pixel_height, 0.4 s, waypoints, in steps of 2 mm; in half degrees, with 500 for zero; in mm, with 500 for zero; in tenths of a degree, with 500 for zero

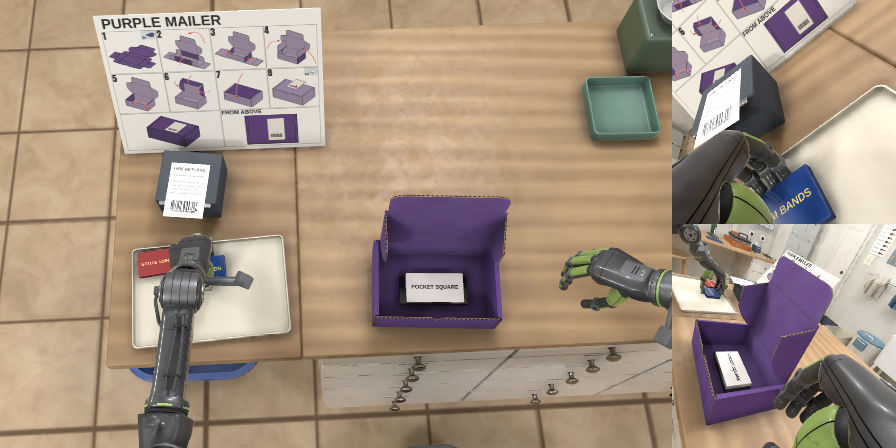R 418 1213 355, -35 94 -4, -70 -23 67, 32, tips 15 24 124, 21 70 125, 4 70 125, -13 71 122, -27 73 110. L -245 1368 451, 0 100 1, 10 1 -99, 50, tips 15 -11 124, 21 -76 125, 4 -76 124, -12 -75 121, -27 -74 109. Base. Camera 2286, 0 93 37, 100 0 0

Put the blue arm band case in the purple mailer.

R576292537500500500501t500500500i500500500m500501500r500500500l500500500 L204262487501500500485t501476497i500512498m500503499r500503499l500500500 B500500500
